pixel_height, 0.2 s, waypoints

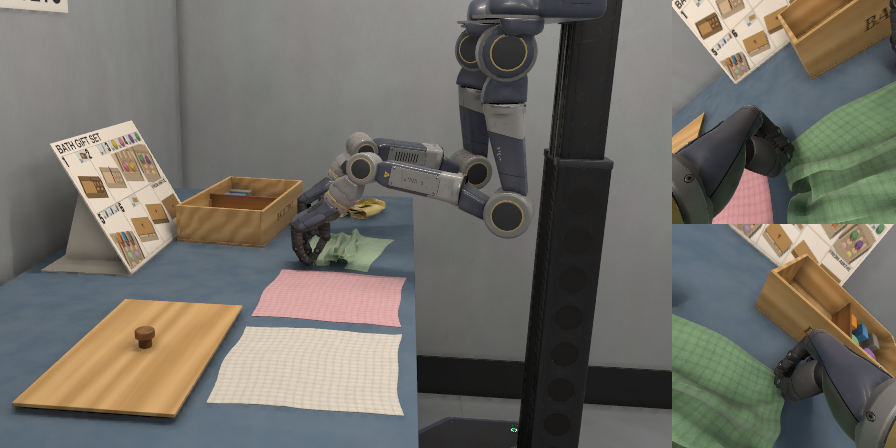R -49 460 1662, -1 100 -8, -100 0 7, 0, tips 15 34 123, 21 45 124, 6 47 125, -12 47 122, -28 49 109. L -49 460 1456, -1 100 8, 100 1 -6, 0, tips 14 -38 121, 20 -44 123, 4 -45 124, -12 -47 122, -28 -49 109. Base. Camera 475, 0 26 97, 100 -2 0

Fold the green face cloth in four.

R311231013500500500500t505530486i498484491m499491495r500500500l500500500 L308257013500500500500t504476489i498515492m502508495r500500500l500500500 B500500500
